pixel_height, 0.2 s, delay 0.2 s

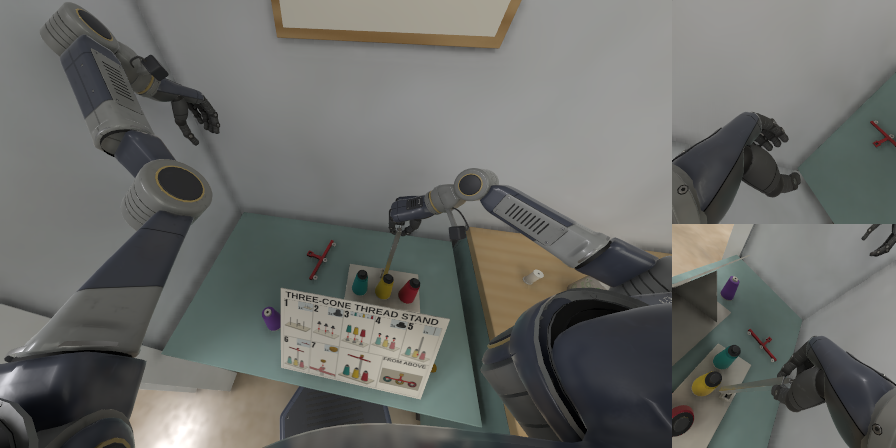R 178 518 383, 1 99 11, -98 -1 21, 4, tips 16 32 124, 16 56 126, 7 45 63, -11 43 56, -22 42 51. L -337 306 538, 3 100 -5, -41 -3 -91, 50, tips 15 -15 124, 21 -79 126, 4 -79 125, -12 -80 122, -27 -82 109. Base. Camera 823, 0 78 62, 100 0 0

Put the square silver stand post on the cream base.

R398231305505498500496t501511497i502489496m500500500r500500500l500500500 L203133517500500500501t500500500i500500500m500500500r500500500 B500500500
